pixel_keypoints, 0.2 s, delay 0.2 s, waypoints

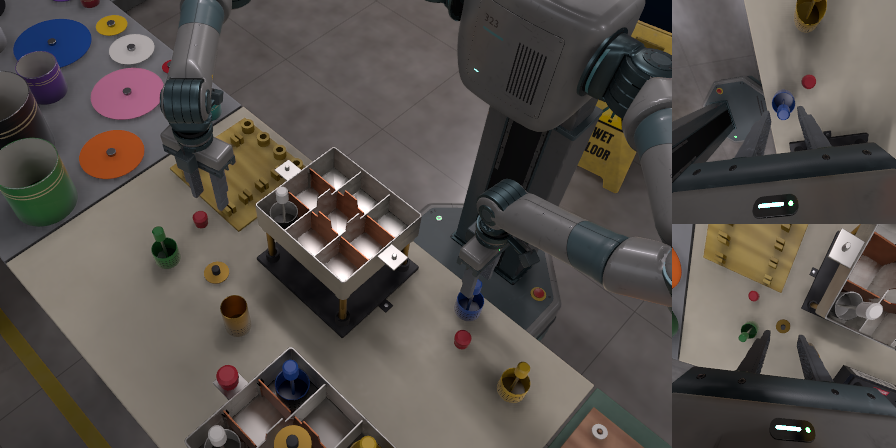R -248 -55 1339, 0 58 82, 86 41 -29, 50. L 283 116 1367, -1 57 82, -71 57 -41, 50. Base. Camera 2111, 1 -57 -82

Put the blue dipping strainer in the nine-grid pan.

R317431542316474539342495539 L648544512632598517641583506 B500500500
